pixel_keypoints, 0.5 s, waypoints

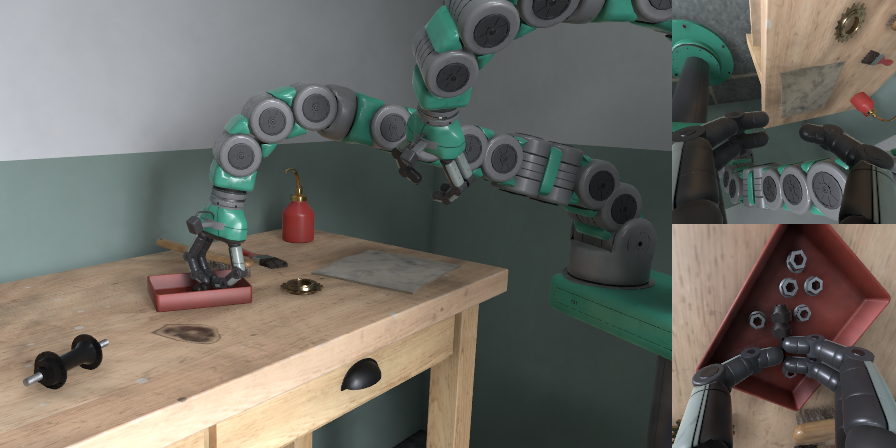R -217 108 1159, -21 96 21, -85 -28 44, 0, tips 0 -10 129, 12 7 130, -12 6 130. L 147 -56 1055, 1 68 73, -77 -46 45, 29, tips 0 24 129, 12 -22 131, -12 -23 131. Camera 357, 2 -98 -20

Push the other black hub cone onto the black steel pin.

R387501499379601500371596499t500502498i500498499m500497499 L598358500577435501605458499t500500500i500500500m500500500
